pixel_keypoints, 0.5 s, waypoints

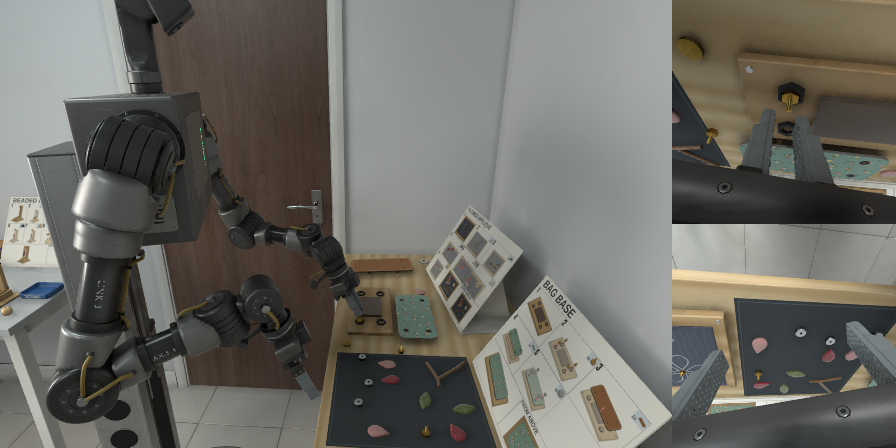R -62 313 831, 39 83 40, -25 -33 91, 110. L 68 260 1193, 46 87 19, 26 -33 91, 18. Base. Camera 714, -2 -94 -34

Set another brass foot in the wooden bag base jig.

R445658500 L541595408563646402556659396
